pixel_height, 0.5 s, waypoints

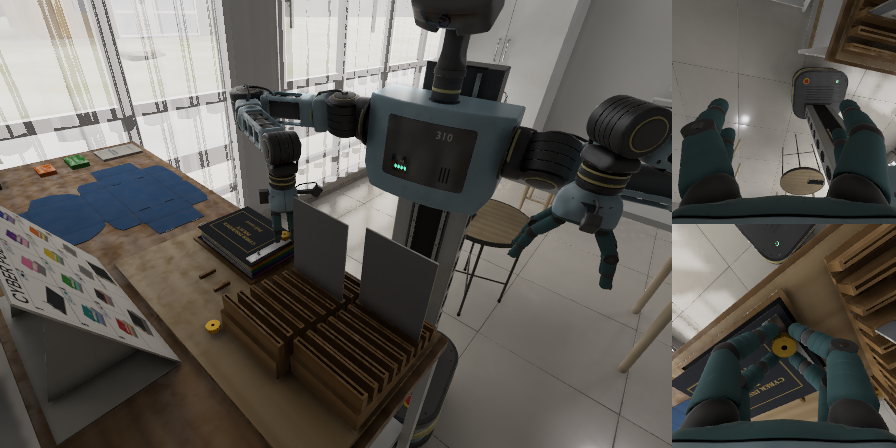R -102 491 700, 0 100 0, 24 0 -97, 10, tips 19 -13 131, 19 13 130, -19 13 131, -19 -13 131. L 383 342 446, 0 100 0, -85 0 53, 112, tips 19 66 131, 19 -66 131, -19 -66 131, -19 66 131. Base. Camera 576, 3 55 84, 100 -5 0

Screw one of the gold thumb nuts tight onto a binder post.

R284233084500494500492t500504500i500496500m500495500r500504500 B500500500
